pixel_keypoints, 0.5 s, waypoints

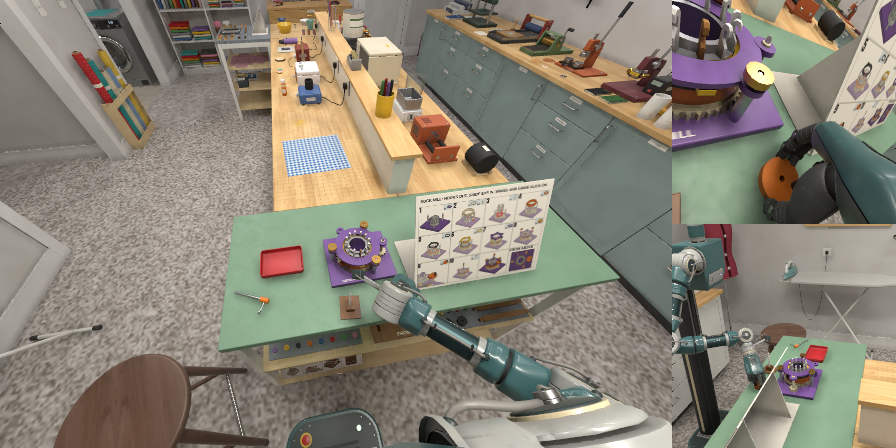R 171 219 752, -2 62 78, 62 -61 50, 44, tips 15 16 124, 24 74 125, 5 75 125, -10 43 56, -22 42 50. Base. Head -10 50. Camera 732, 0 -64 -77

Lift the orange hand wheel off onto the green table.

R564579497549620495561593501t500498500i500502500m500502500r500500500l500500500 B500500500
